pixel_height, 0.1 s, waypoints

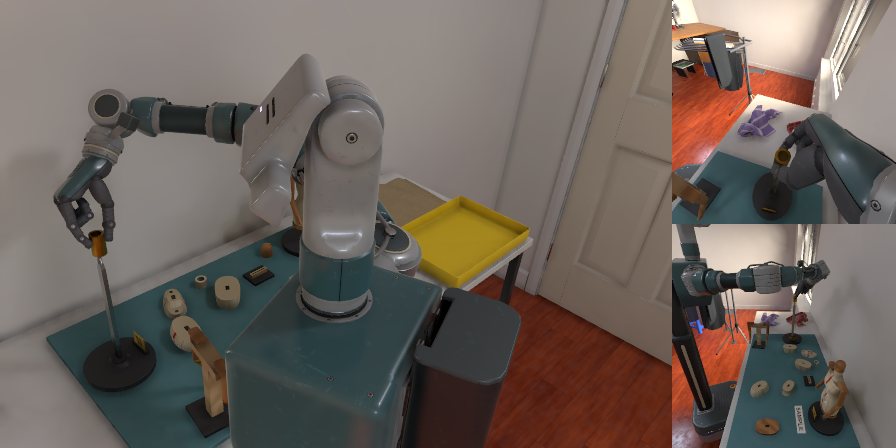R -377 573 824, 31 88 -36, -74 -1 -67, 10, tips 15 29 124, 15 62 125, 7 45 62, -10 42 56, -22 42 50. Base. Camera 891, 3 54 84, 100 -5 0

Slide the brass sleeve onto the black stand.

R094241310501500502490t501514496i503486496m500500500r500499500l500500500 B500500500
